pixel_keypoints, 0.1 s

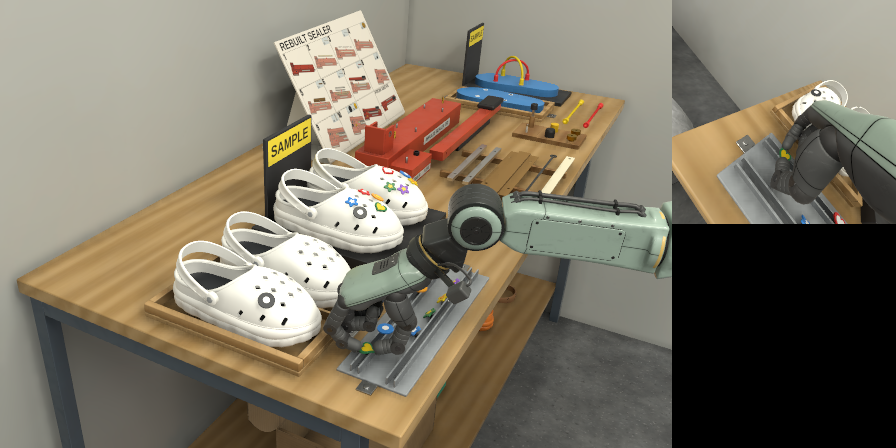R 43 184 1043, -6 88 48, -98 -14 12, 6, tips 22 37 129, 24 71 131, 8 53 80, -13 50 72. Base. Camera 644, 2 -88 -47

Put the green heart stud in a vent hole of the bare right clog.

R535573495534679496519675496t501503499i500498499m500500501r500500500 B500500500
